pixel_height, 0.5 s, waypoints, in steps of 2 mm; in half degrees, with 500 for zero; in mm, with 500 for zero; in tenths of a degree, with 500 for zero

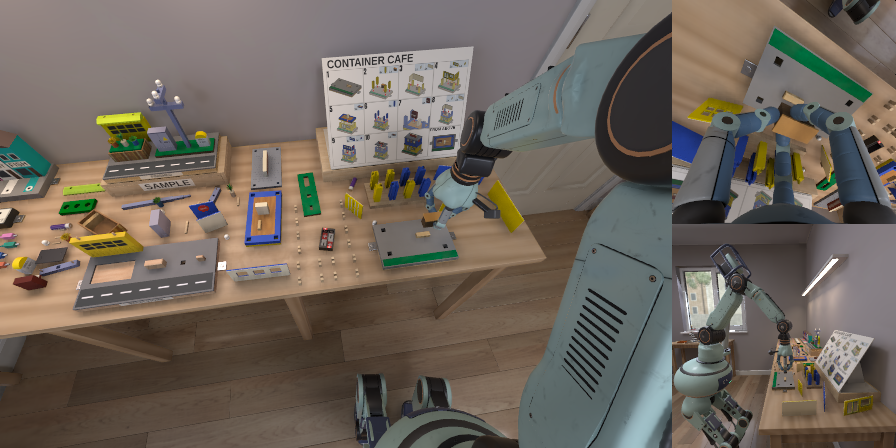R 254 585 393, -4 100 -1, -99 -4 -13, 16, tips 0 -14 145, 15 8 146, -15 7 146. Base. Camera 1448, 0 84 54, 100 0 0

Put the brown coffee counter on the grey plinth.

R432224416500499500485t500501499i485497494m515500494
